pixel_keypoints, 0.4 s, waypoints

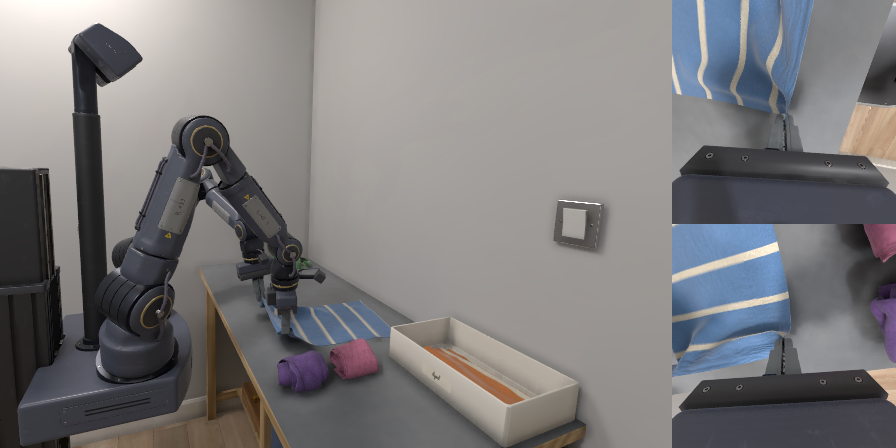R -130 268 995, -3 95 32, 21 32 -92, 2. L -240 231 1222, 11 97 21, -89 19 -41, 2. Base. Camera 1231, 4 -99 -14

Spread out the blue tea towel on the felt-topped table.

R432609478431667478431673485 L405565487408620487411620484 B500500500
